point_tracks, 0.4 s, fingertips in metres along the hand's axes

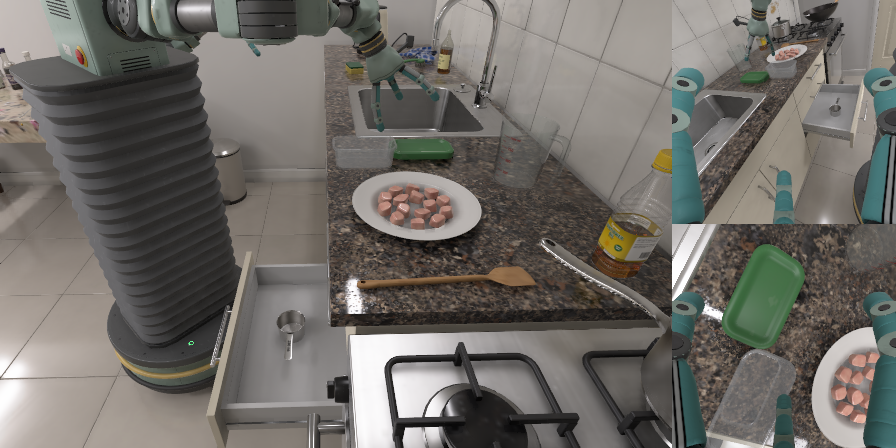R 168 -292 963, 51 69 50, 2 58 -82, 142, tips 0 -82 147, 71 41 147, -71 41 147. L -286 -647 1296, 52 62 -59, -80 12 -58, 142, tips 0 82 147, 71 -41 147, -71 -41 147. Camera 1377, 0 -82 -58
0: (380.9, 60.8, 0.903)
1: (398.1, 94.5, 1.029)
2: (408.7, 116.4, 0.897)
3 thumb: (0.000, -0.082, 0.147)
4 index: (0.071, 0.041, 0.147)
5 middle: (-0.071, 0.041, 0.147)
10: (235.6, 17.4, 1.367)
11: (225.2, 23.9, 1.248)
12: (270.8, 32.5, 1.343)
13 thumb: (0.000, 0.082, 0.147)
14 index: (0.071, -0.041, 0.147)
15 middle: (-0.071, -0.041, 0.147)

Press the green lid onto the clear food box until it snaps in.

0: (382.9, 64.1, 0.894)
1: (401.1, 97.6, 1.019)
2: (410.6, 120.3, 0.887)
